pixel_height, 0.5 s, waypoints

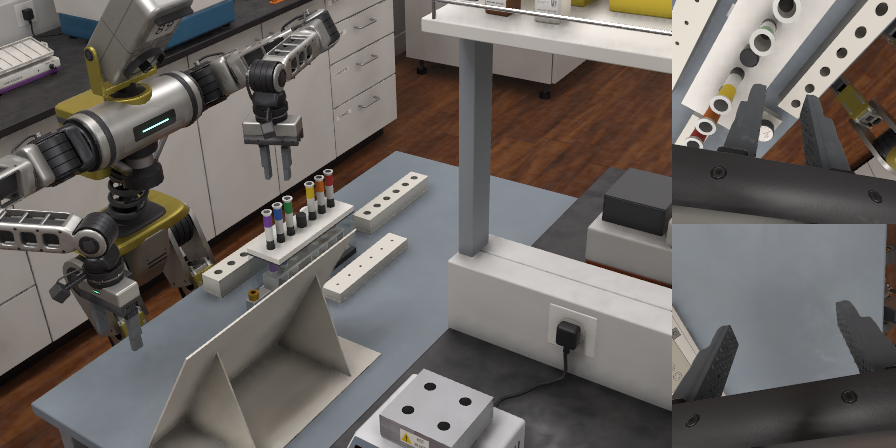R -452 950 1265, 0 100 0, -79 0 61, 80. L -175 826 1614, 0 100 -1, -97 0 23, 29. Base. Camera 1071, -3 51 86, 100 7 0

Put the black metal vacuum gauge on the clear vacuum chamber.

R118333121500500500501 L297175171501433500529 B500500500
